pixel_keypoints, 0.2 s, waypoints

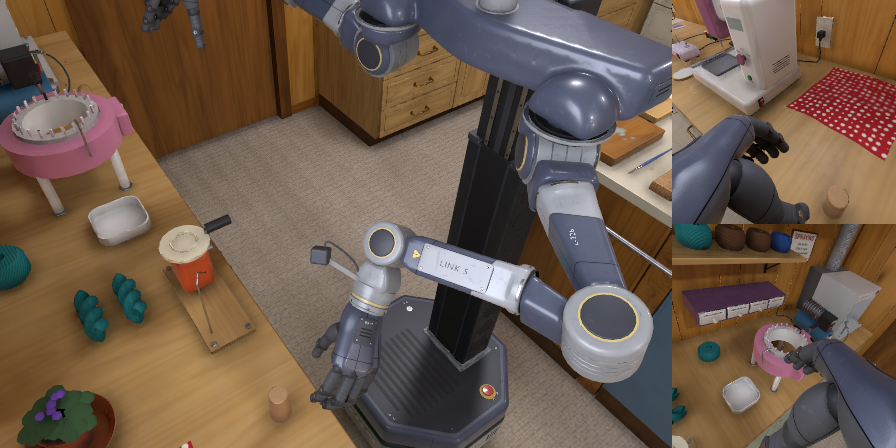R -302 -354 982, -22 87 44, -91 -35 24, 96, tips 15 -12 123, 21 106 124, 4 106 125, -13 107 122, -28 104 102. L -27 236 829, -49 62 61, -5 -72 69, 62, tips 15 -7 125, 21 -83 125, 4 -85 125, -12 -84 122, -28 -86 109. Camera 925, 0 -70 -71

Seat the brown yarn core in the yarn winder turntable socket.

R343125500 L503676545465696537464762542t500498500i500501500m500502500r500501500l500500500
